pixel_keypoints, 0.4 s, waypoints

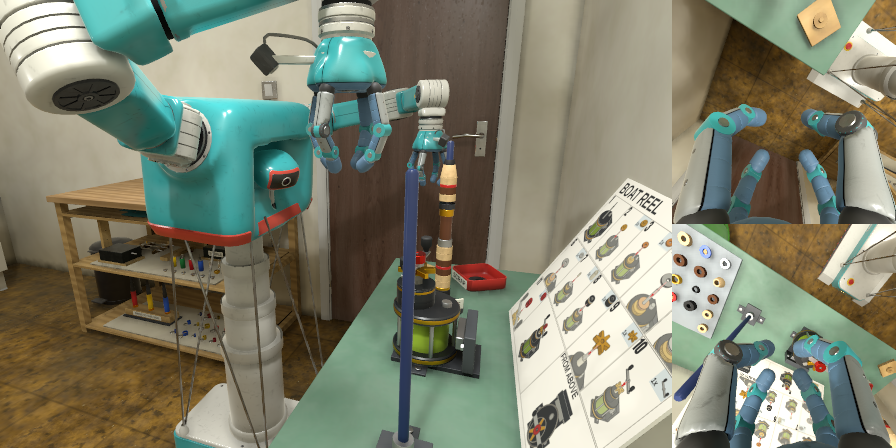R 12 -73 451, 0 97 26, 58 -21 78, 29, tips 0 -21 123, 21 0 123, 0 22 123, -21 0 123. L 241 -116 1029, 2 96 26, -59 22 -77, 47, tips 0 30 123, 31 0 123, 0 -30 123, -31 0 123. Base. Camera 372, -2 -96 -27

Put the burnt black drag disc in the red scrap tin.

done
